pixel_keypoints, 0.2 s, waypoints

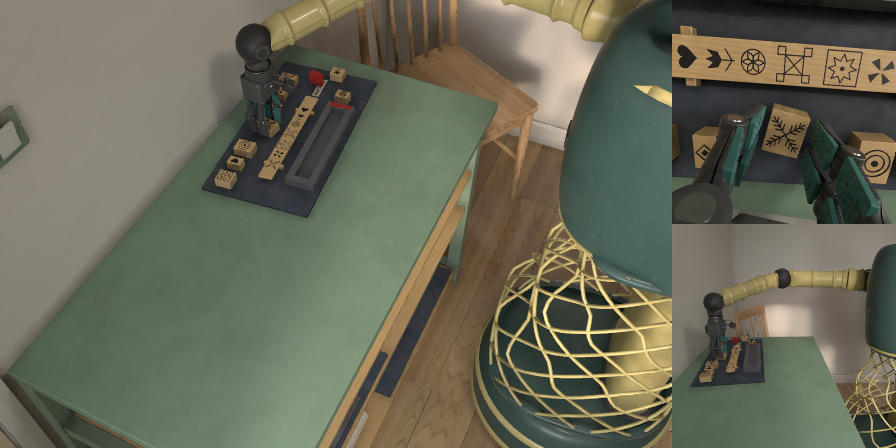R -174 -258 1819, 4 64 77, -55 66 -52, 47. Camera 1272, -3 -64 -77

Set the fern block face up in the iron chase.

R424289501437333501422357501
